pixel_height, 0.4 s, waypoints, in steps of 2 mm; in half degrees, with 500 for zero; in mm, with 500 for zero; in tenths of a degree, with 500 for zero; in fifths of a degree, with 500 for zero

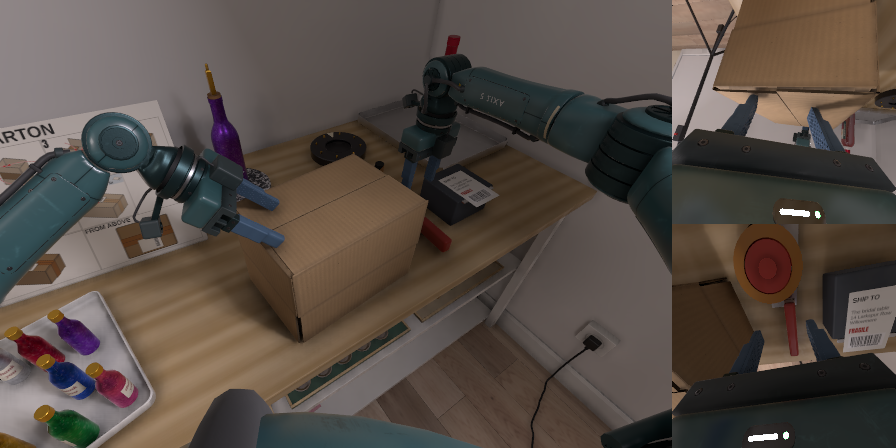R 171 407 557, -5 100 0, 81 4 59, 60. L -95 332 355, 70 70 16, -21 0 98, 70. Base. Head -15 44. Camera 1281, 0 69 72, 100 0 0

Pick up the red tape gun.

R418192417499512493500 L271223469499500502500 B500500500
